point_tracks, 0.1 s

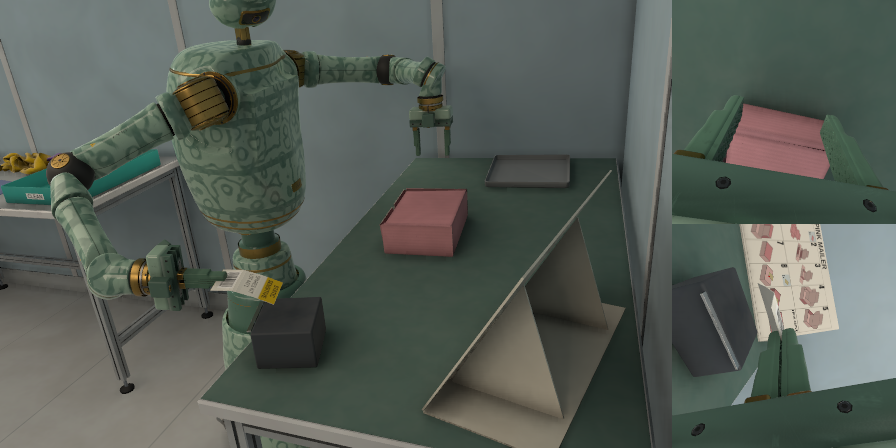R -208 98 996, 99 1 -12, -4 -92 -40, 0. L 269 -204 1555, 11 92 38, 94 3 -35, 70. Base. Camera 595, -12 -92 -38
0: (154.7, 276.5, 1.011)
1: (219.3, 282.8, 1.000)
2: (218.0, 273.0, 0.992)
10: (429.6, 107.0, 1.509)
11: (447.9, 149.6, 1.539)
12: (415.8, 150.1, 1.571)
base: (0.000, 0.000, 0.000)

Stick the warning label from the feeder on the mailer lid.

0: (154.5, 276.7, 1.011)
1: (219.2, 283.0, 1.001)
2: (217.8, 273.2, 0.993)
